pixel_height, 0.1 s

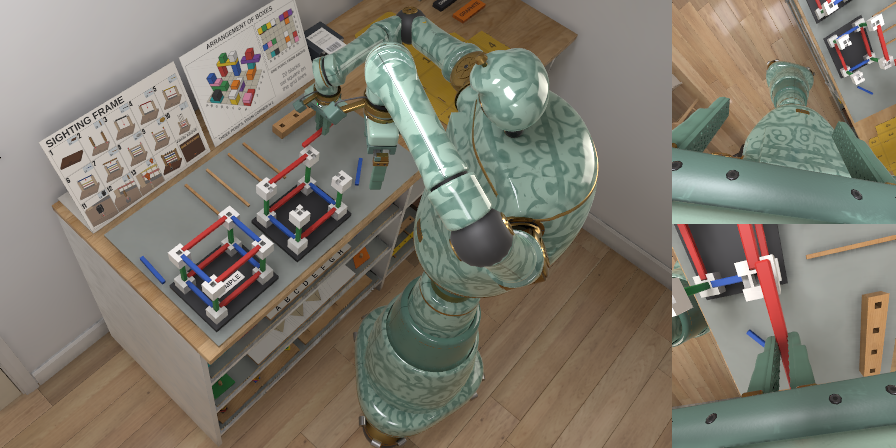R 83 1383 1229, -1 100 0, -76 -1 65, 11. L 147 938 774, 0 100 0, -5 0 100, 110. Base. Camera 1612, 7 83 55, 100 -9 0

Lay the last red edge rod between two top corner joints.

R322141232500501499489 B500500500
